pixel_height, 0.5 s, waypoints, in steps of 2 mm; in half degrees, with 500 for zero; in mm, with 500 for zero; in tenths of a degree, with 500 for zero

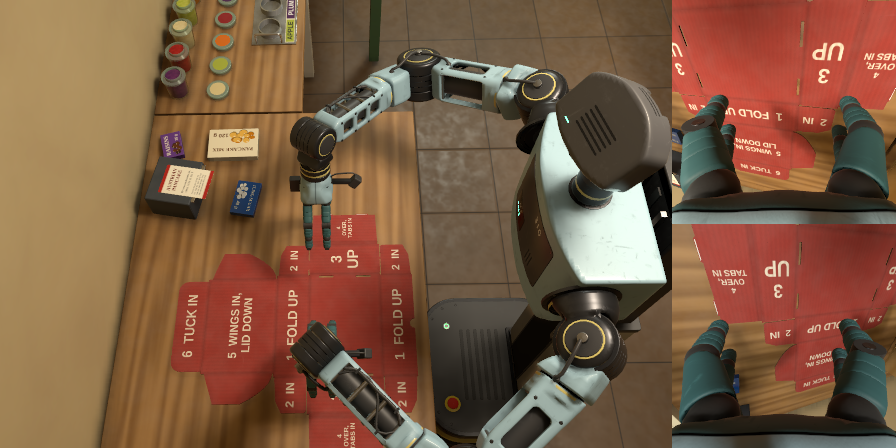R -67 1189 624, 0 95 -30, 0 -30 -95, 112, tips 19 -66 131, 19 66 131, -19 66 131, -19 -66 131. L -56 1206 332, 0 98 20, 0 20 -98, 112, tips 19 66 131, 19 -66 131, -19 -66 131, -19 66 131. Base. Camera 2184, -2 89 46, 100 3 0

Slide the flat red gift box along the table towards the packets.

R344272449535500500500t500500500i500500500m500500500r500500500 L345364448476500500500i500500500m500500500 B500500500
